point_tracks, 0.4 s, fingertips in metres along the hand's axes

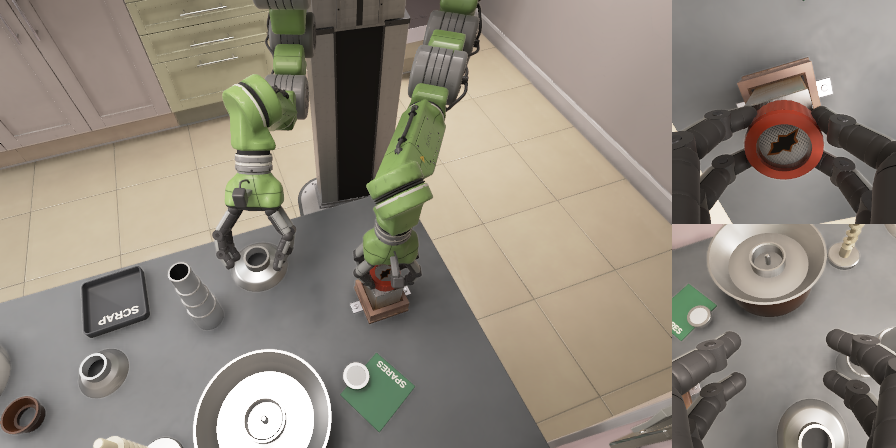R -137 59 718, -3 96 26, -100 -4 5, 64, tips 18 -40 147, 18 40 146, -18 40 146, -18 -40 146. L 94 97 803, 1 57 82, -100 3 -1, 39, tips 20 27 146, 18 -28 146, -18 -28 146, -18 29 146. Base. Camera 828, -2 -57 -82
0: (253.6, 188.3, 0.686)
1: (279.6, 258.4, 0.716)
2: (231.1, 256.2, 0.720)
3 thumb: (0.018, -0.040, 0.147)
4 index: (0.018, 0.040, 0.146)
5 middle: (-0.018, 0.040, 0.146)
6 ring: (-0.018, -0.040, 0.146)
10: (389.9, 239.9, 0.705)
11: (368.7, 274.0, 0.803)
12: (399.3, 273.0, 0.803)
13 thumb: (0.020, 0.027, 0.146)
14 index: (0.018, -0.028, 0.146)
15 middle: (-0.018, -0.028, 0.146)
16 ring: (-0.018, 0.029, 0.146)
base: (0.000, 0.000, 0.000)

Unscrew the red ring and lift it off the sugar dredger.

0: (253.7, 188.3, 0.686)
1: (279.7, 258.5, 0.715)
2: (231.0, 256.2, 0.719)
4 index: (0.018, 0.040, 0.147)
5 middle: (-0.018, 0.040, 0.147)
6 ring: (-0.018, -0.040, 0.147)
10: (389.8, 239.5, 0.704)
11: (372.4, 273.8, 0.802)
12: (395.5, 272.4, 0.803)
13 thumb: (0.018, -0.003, 0.133)
14 index: (0.020, 0.016, 0.124)
15 middle: (-0.016, 0.016, 0.124)
16 ring: (-0.016, -0.016, 0.124)
